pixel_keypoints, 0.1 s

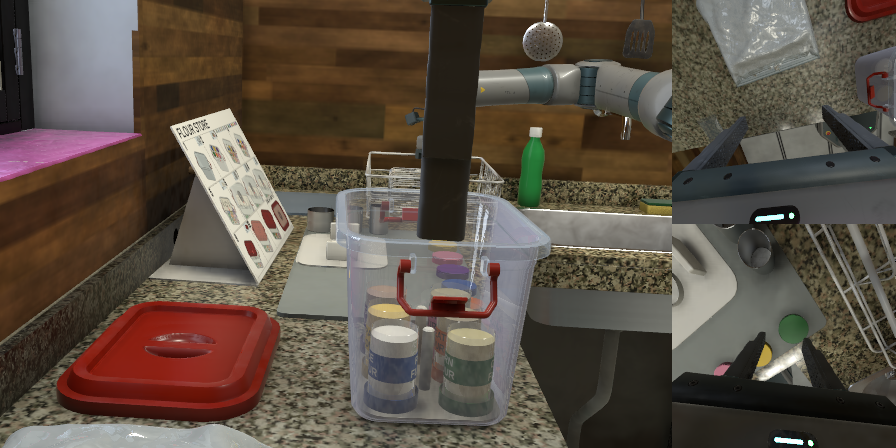R 221 -24 1559, -4 97 22, 74 -12 67, 63. L 66 -19 453, -4 97 23, 14 -22 96, 128. Base. Camera 392, 4 -97 -23

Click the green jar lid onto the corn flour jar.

R607403514590488515615482514 L620153500 B500500500
